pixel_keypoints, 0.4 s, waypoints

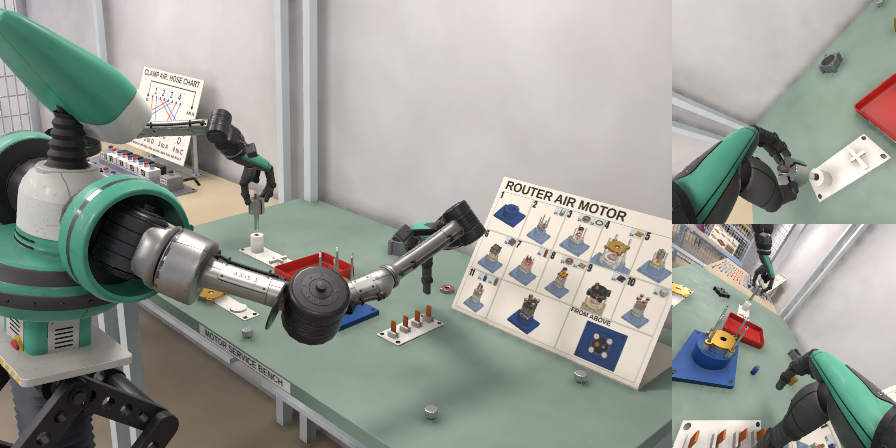R 161 88 1513, -10 78 62, -27 -62 74, 80, tips 15 -12 123, 21 60 125, 4 106 125, -13 107 122, -28 103 103. L -195 -64 1853, -10 89 44, -75 22 -63, 33, tips 15 -24 124, 23 -72 125, 6 -72 125, -10 -41 57, -22 -41 51. Base. Camera 722, 1 -94 -34

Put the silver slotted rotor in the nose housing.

R589494500588591498569539501t500500500i500500501m500500500l500502500 L429378476420451479432445474t501484496i499509498m500507498r500499499l500500500 B500500500
